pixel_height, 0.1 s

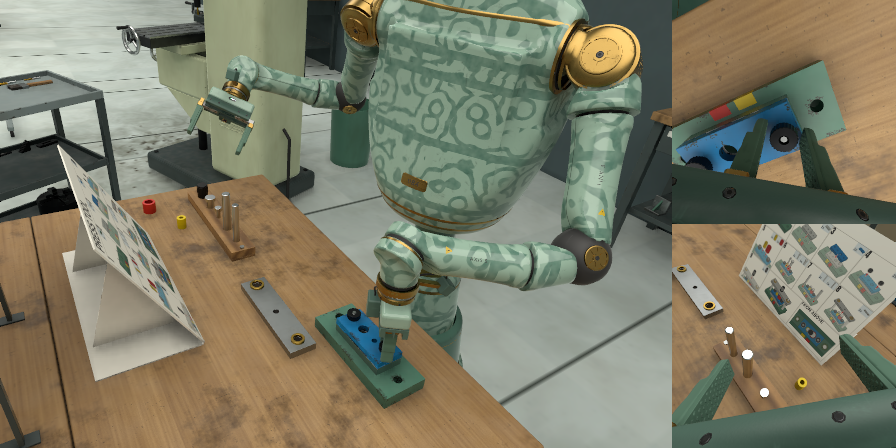R -254 461 1107, -22 57 -79, -93 -37 0, 110. L 141 630 626, 1 100 0, -7 0 -100, 35. Base. Camera 699, 4 52 85, 100 -8 0

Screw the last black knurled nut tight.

R214138238 L386345070499445501500 B500500500
